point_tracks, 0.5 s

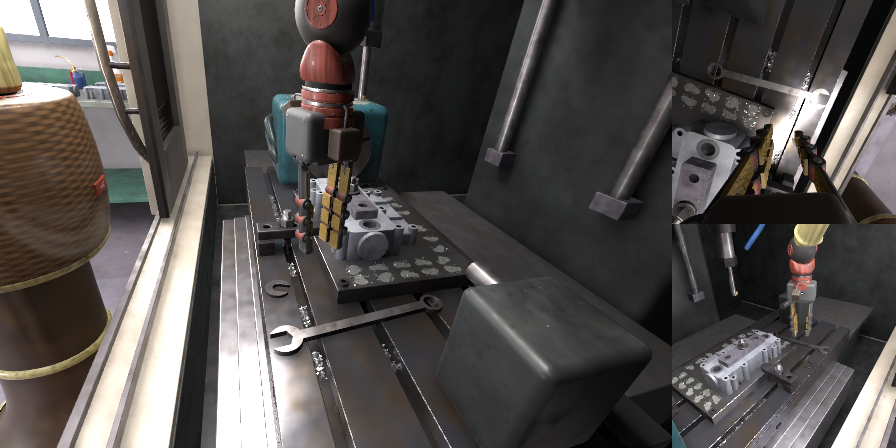R -25 17 476, -8 88 46, -77 24 -59, 34. Camera 359, 8 -88 -47
0: (323.1, 155.3, 0.421)
1: (332.0, 229.9, 0.492)
2: (303.1, 239.3, 0.461)

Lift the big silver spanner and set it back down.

0: (346.2, 182.1, 0.388)
1: (339.6, 253.7, 0.467)
2: (336.5, 275.7, 0.419)
